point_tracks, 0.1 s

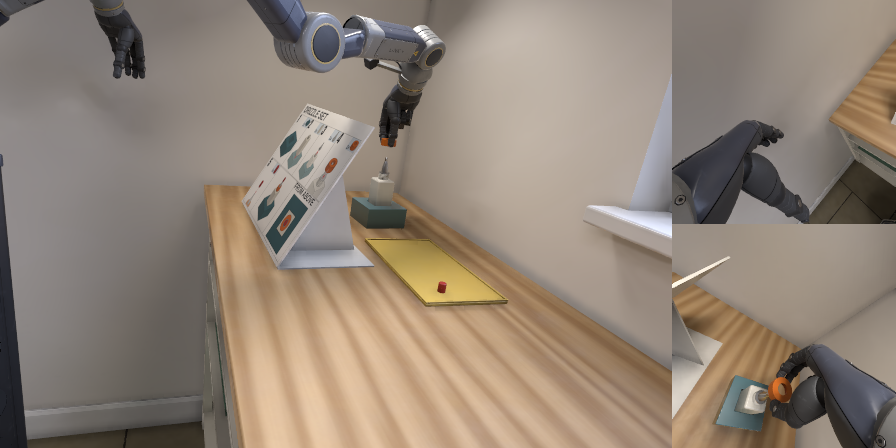R 127 -203 1134, -12 95 30, -13 -31 94, 29, tips 15 23 124, 23 68 125, 7 68 125, -10 42 56, -22 41 51. L -466 -340 1063, -11 95 30, -1 30 -95, 96, tips 15 12 123, 21 -106 124, 4 -106 125, -13 -107 122, -28 -104 102. Base. Camera 1184, 12 -95 -30
0: (395.5, 87.0, 1.098)
1: (390.3, 140.1, 1.111)
2: (385.4, 137.1, 1.157)
3: (0.015, 0.023, 0.124)
4: (0.023, 0.068, 0.125)
5: (0.007, 0.068, 0.125)
6: (-0.010, 0.042, 0.056)
7: (-0.022, 0.041, 0.051)
10: (127.1, 14.5, 1.027)
11: (116.3, 71.8, 1.007)
12: (138.5, 72.1, 1.118)
13: (0.015, 0.012, 0.123)
14: (0.021, -0.106, 0.124)
15: (0.004, -0.106, 0.125)
16: (-0.013, -0.107, 0.122)
17: (-0.028, -0.104, 0.102)
base: (0.000, 0.000, 0.000)

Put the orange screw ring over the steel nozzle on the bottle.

0: (394.8, 93.7, 1.103)
1: (388.6, 145.9, 1.123)
2: (385.1, 143.5, 1.156)
3: (0.016, 0.034, 0.121)
4: (0.023, 0.062, 0.124)
5: (0.006, 0.063, 0.123)
7: (-0.021, 0.041, 0.051)
10: (127.1, 14.4, 1.026)
11: (116.3, 71.8, 1.007)
12: (138.5, 72.1, 1.117)
